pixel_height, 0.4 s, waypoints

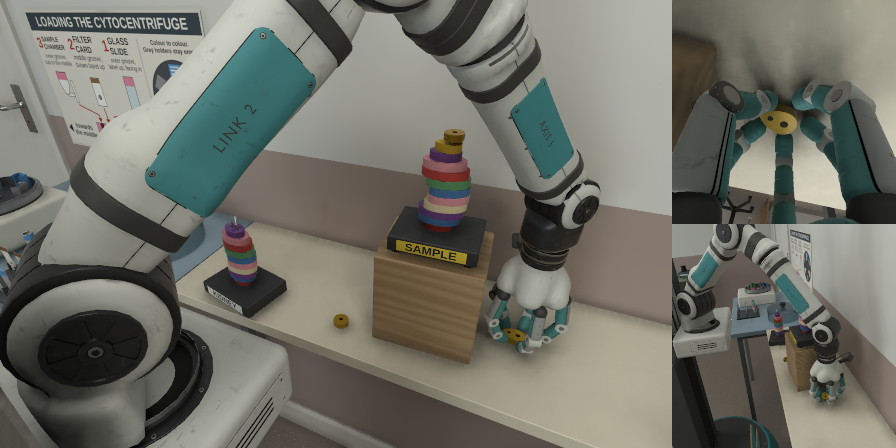R 285 508 485, -3 100 1, 48 2 -87, 32, tips 0 -23 147, 24 -8 147, 14 19 147, -14 20 147, -24 -8 147. Camera 523, -2 51 86, 100 3 0

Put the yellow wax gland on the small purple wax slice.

R517331016500500500494t500500500i492503500m496496500r501498500l501499500
